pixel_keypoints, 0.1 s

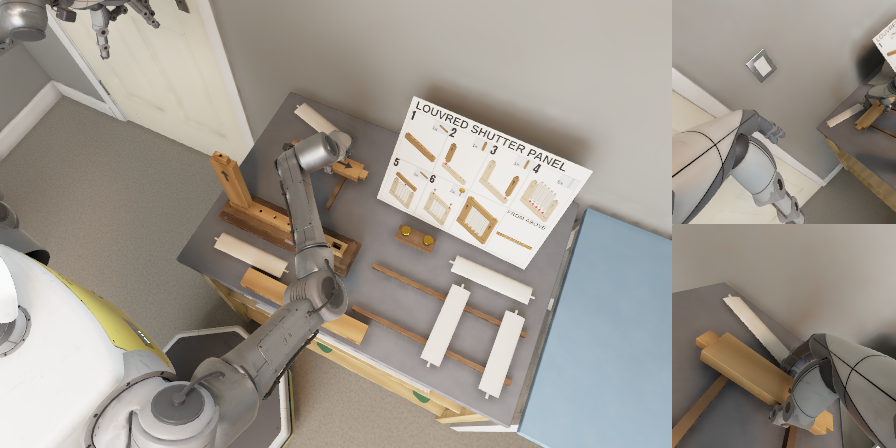R -4 -176 1259, 2 41 91, 45 -82 36, 44, tips 13 20 134, 26 80 136, 7 80 135, -11 44 71. L -430 -389 939, 2 42 91, -62 72 -32, 104, tips 9 10 133, 26 -112 135, 7 -113 135, -11 -43 72. Base. Camera 1100, -2 -42 -91

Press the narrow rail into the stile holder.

R496367500493416501502394499t501507499i500496499m500496499r500500500 L266146500t500500500i500500500r500500500 B500500500
